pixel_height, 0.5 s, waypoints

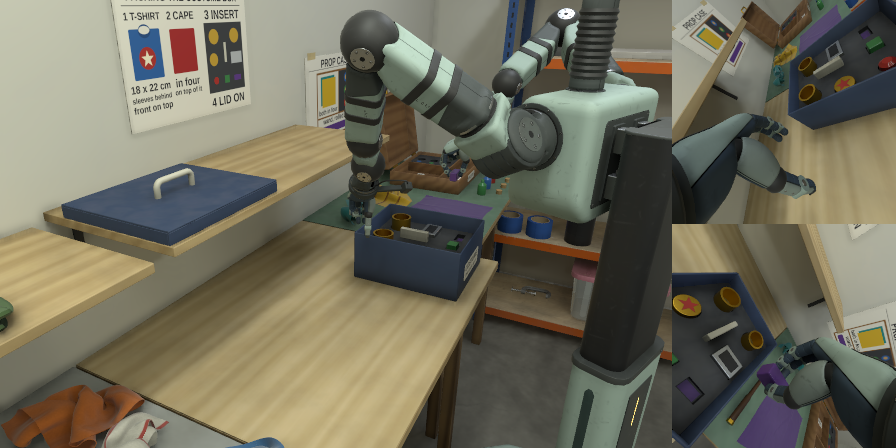R 322 420 1362, 9 98 18, -91 0 42, 15, tips 13 24 104, 20 52 105, 5 52 105, -9 36 47. L 64 472 1112, 0 100 0, 12 0 -99, 66, tips 13 1 105, 20 -78 105, 5 -79 105, -8 -34 55. Base. Camera 693, 0 39 92, 100 0 0

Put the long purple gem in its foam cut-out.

R459212165500506500485t501512496i499495498m500493497r500500500 L363225221500500500501t500500500i500500500m500500500r500500500 B500500500
